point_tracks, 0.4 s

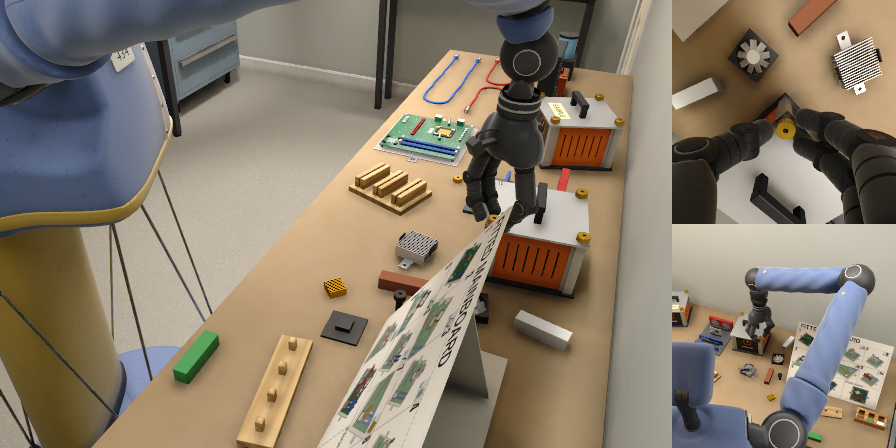R 262 -16 943, -1 82 57, -45 -52 73, 20, tips 0 -22 176, 15 20 178, -15 20 178. Base. Camera 662, 1 -82 -57
0: (508.9, 147.2, 0.874)
1: (503.5, 219.1, 0.929)
2: (487.7, 206.9, 0.958)
3: (0.000, -0.022, 0.176)
4: (0.015, 0.020, 0.178)
5: (-0.015, 0.020, 0.178)
base: (0.000, 0.000, 0.000)

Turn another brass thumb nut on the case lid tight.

0: (508.4, 146.3, 0.877)
1: (507.9, 214.2, 0.940)
2: (483.3, 209.8, 0.950)
3: (0.000, -0.021, 0.176)
5: (-0.015, 0.021, 0.178)
